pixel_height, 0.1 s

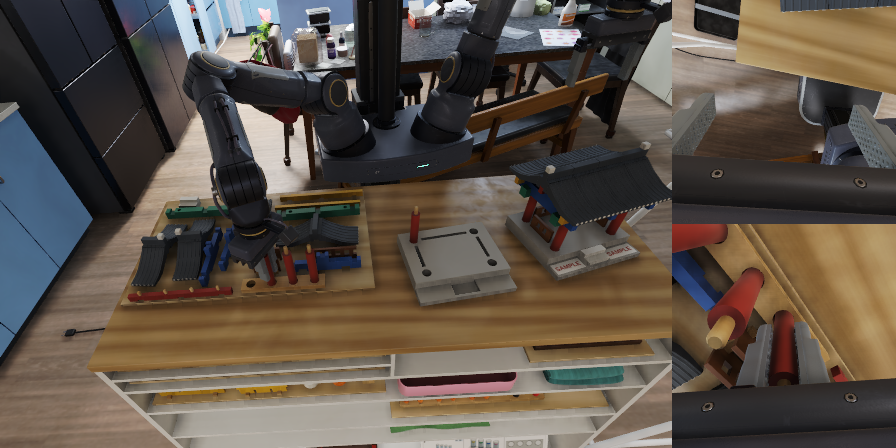R -187 590 507, 0 100 0, -47 0 -88, 17. L 536 363 809, 0 100 0, -99 0 -14, 110. Base. Camera 650, -5 68 73, 100 8 0

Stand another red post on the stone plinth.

R267267070500500500483 L597076287 B500500500
